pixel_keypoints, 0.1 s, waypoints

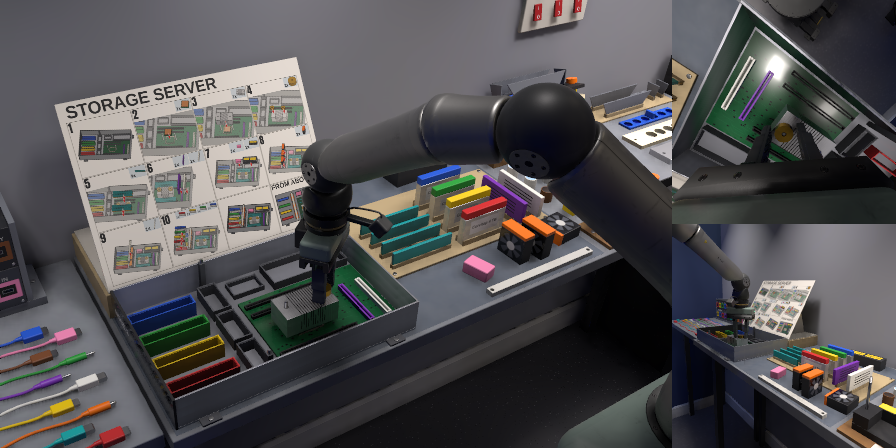R -20 101 1183, -4 82 57, -29 53 -79, 35. Camera 825, 4 -82 -57

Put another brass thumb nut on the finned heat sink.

R489492495492570495481601495
